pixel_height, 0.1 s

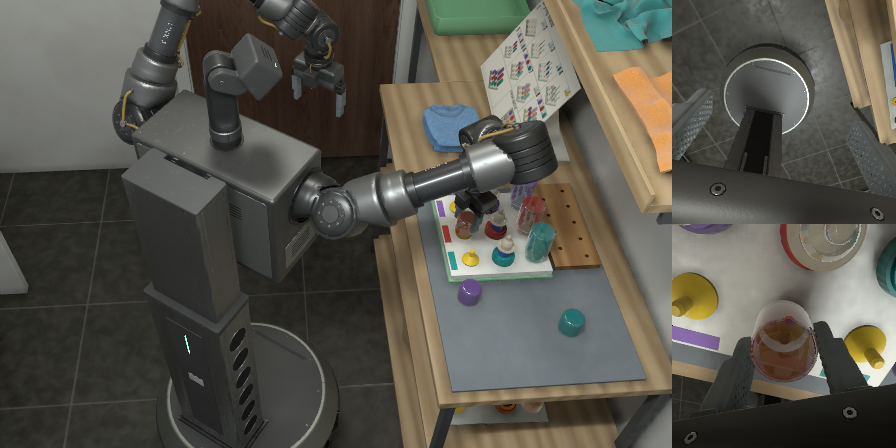R 354 1374 1178, 0 100 0, 57 0 -82, 48. L -16 1172 1376, 0 100 0, 85 0 -52, 110. Base. Camera 1458, 2 76 64, 100 -2 0

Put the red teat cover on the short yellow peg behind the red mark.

R465223070500500500496 L318101286 B500500500
